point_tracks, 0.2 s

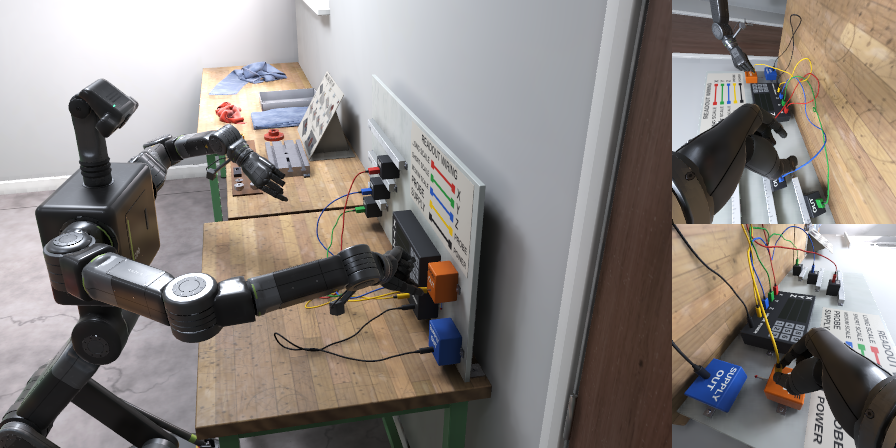R 170 135 1343, 81 45 38, -18 -43 88, 0, tips 16 35 125, 16 56 126, 7 45 62, -10 43 56, -22 42 51. L -154 -83 1790, 70 51 50, -31 -42 85, 20, tips 15 -22 124, 15 -71 125, 7 -44 74, -10 -41 66, -21 -39 60. Base. Camera 908, -3 -90 -44
0: (370.7, 262.6, 1.297)
1: (416.3, 289.1, 1.334)
2: (413.5, 284.2, 1.352)
3: (0.016, 0.035, 0.125)
4: (0.016, 0.056, 0.126)
5: (0.007, 0.045, 0.062)
6: (-0.010, 0.043, 0.056)
7: (-0.022, 0.042, 0.051)
10: (248.2, 170.3, 1.729)
11: (278.9, 191.0, 1.807)
12: (282.3, 196.3, 1.773)
13: (0.015, -0.022, 0.124)
14: (0.015, -0.071, 0.125)
15: (0.007, -0.044, 0.074)
16: (-0.010, -0.041, 0.066)
17: (-0.021, -0.039, 0.060)
base: (0.000, 0.000, 0.000)

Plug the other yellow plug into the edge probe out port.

0: (369.7, 261.9, 1.298)
1: (415.4, 288.2, 1.335)
2: (412.7, 283.3, 1.352)
3: (0.018, 0.062, 0.114)
4: (0.021, 0.030, 0.114)
5: (0.007, 0.044, 0.063)
7: (-0.021, 0.042, 0.051)
10: (248.3, 170.3, 1.730)
11: (279.0, 191.1, 1.807)
12: (282.4, 196.4, 1.773)
15: (0.007, -0.043, 0.074)
17: (-0.022, -0.040, 0.059)
base: (0.000, 0.000, 0.001)
